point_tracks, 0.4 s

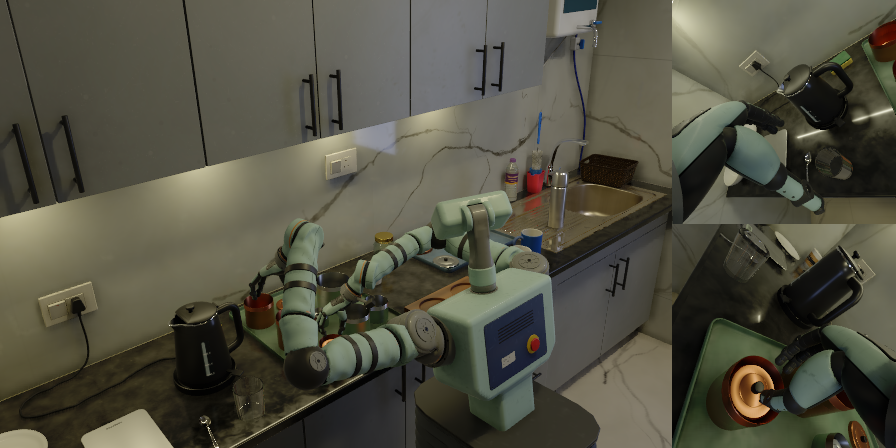R -11 315 1712, -2 93 37, -99 3 -14, 32, tips 13 17 105, 18 62 105, 3 61 105. L -148 178 1419, 5 92 39, 93 11 -36, 81, tips 13 10 103, 18 -89 104, 3 -90 105. Base. Camera 1060, -5 -92 -39
0: (332.0, 294.7, 1.667)
1: (340.0, 330.4, 1.715)
2: (322.4, 331.4, 1.708)
3: (0.013, 0.017, 0.105)
4: (0.018, 0.062, 0.105)
5: (0.003, 0.061, 0.105)
10: (269.4, 251.8, 1.372)
11: (292.5, 299.6, 1.401)
12: (255.6, 293.3, 1.437)
13: (0.013, 0.010, 0.103)
14: (0.018, -0.089, 0.104)
15: (0.003, -0.090, 0.105)
base: (0.000, 0.000, 0.000)

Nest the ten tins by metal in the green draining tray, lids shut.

0: (332.4, 292.9, 1.667)
1: (340.5, 328.6, 1.715)
2: (322.9, 329.7, 1.708)
3: (0.013, 0.016, 0.104)
5: (0.003, 0.062, 0.105)
10: (269.3, 251.8, 1.372)
11: (292.5, 299.6, 1.401)
12: (255.6, 293.3, 1.437)
